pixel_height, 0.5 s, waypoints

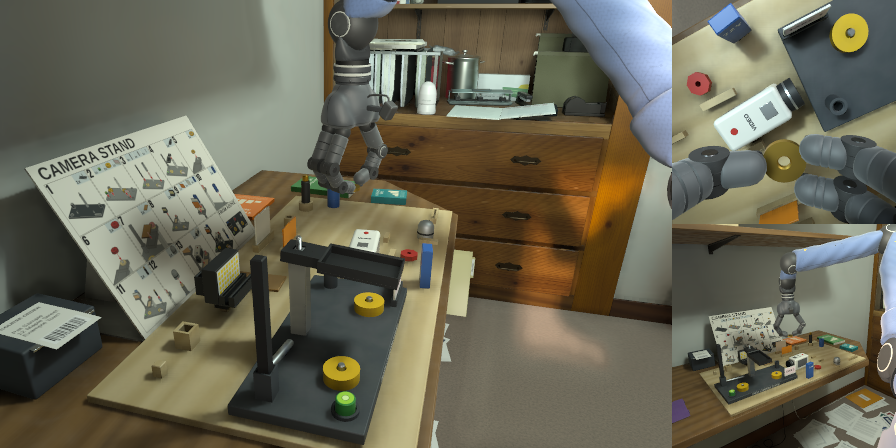R 27 271 812, 0 100 2, -71 1 -71, 20, tips 0 -24 159, 15 20 161, -15 19 160. Base. Camera 461, 0 39 92, 100 0 0

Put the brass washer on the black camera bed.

R304209212499500500485t500504498i500496499m500497499 B500500500
